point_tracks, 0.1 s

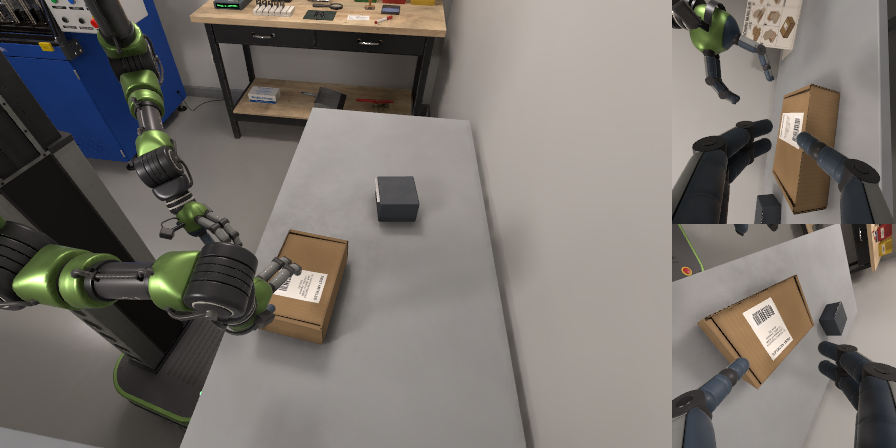R -105 123 646, 30 -3 95, 47 -86 -18, 75, tips 0 -47 145, 12 45 147, -12 45 146. L -232 57 754, 77 61 -17, -32 61 72, 26, tips 0 22 145, 12 -21 146, -12 -20 147. Base. Camera 753, 0 -66 -75
0: (244.0, 304.8, 0.532)
1: (268.3, 308.8, 0.655)
2: (290.4, 267.0, 0.638)
3: (0.000, -0.047, 0.145)
4: (0.012, 0.045, 0.147)
5: (-0.012, 0.045, 0.146)
10: (191.6, 215.8, 0.774)
11: (228.9, 254.6, 0.770)
12: (231.0, 243.0, 0.737)
13: (0.000, 0.022, 0.145)
14: (0.012, -0.021, 0.146)
15: (-0.012, -0.020, 0.147)
base: (0.000, 0.000, 0.000)

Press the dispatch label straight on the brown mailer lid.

done
